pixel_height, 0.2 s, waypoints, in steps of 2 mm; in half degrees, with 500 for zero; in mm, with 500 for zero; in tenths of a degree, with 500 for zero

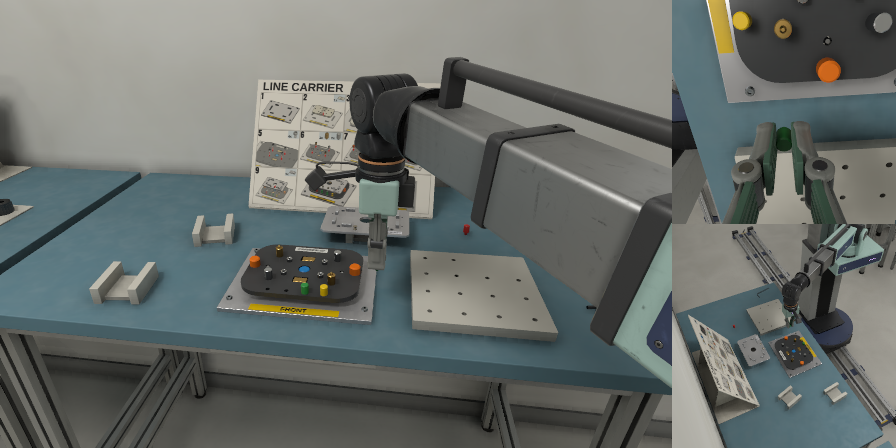R 62 343 554, 0 100 0, 16 0 99, 10. Base. Camera 1279, 0 46 89, 100 0 0

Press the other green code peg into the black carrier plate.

R300261465500500501490 B500500500
